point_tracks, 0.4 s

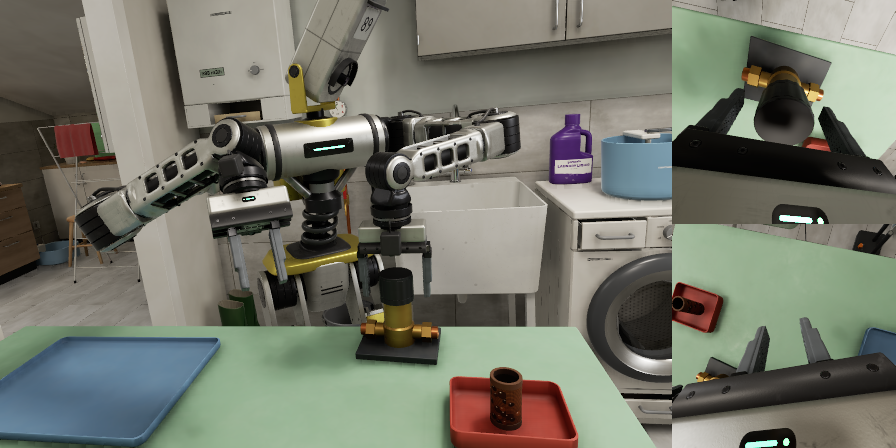R -99 72 619, 24 93 -29, -95 17 -26, 40. L 106 114 804, 9 96 27, 97 -3 -24, 95. Base. Camera 443, -9 -96 -26
0: (245.8, 196.0, 0.654)
1: (283.9, 272.2, 0.627)
2: (240.0, 280.9, 0.611)
10: (391.2, 222.1, 0.772)
11: (428.6, 287.8, 0.790)
12: (363.2, 287.5, 0.817)
base: (0.000, 0.000, 0.000)

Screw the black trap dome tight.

10: (390.5, 207.7, 0.765)
11: (428.0, 274.4, 0.783)
12: (362.2, 274.3, 0.811)
